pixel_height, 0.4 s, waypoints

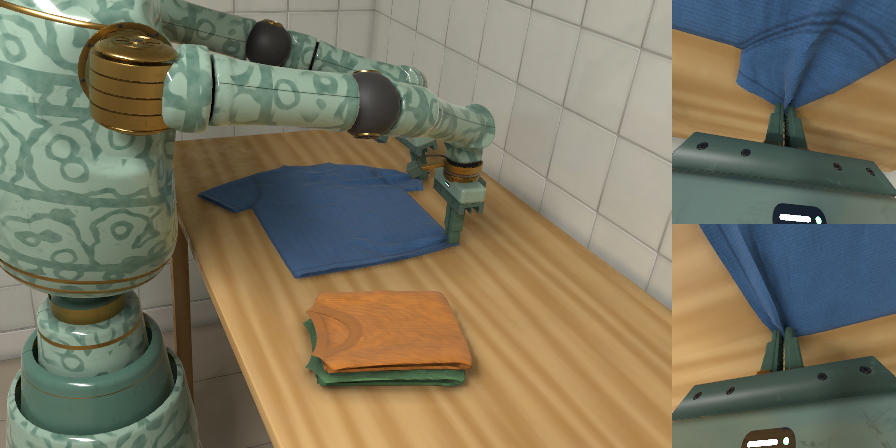R 255 618 1140, 1 100 0, -29 0 96, 5. L 227 616 1419, 28 95 11, -38 1 93, 4. Base. Camera 632, 3 47 88, 100 -7 0

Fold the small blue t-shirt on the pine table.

R450235012500500500502 L420173012500500500502 B500500500
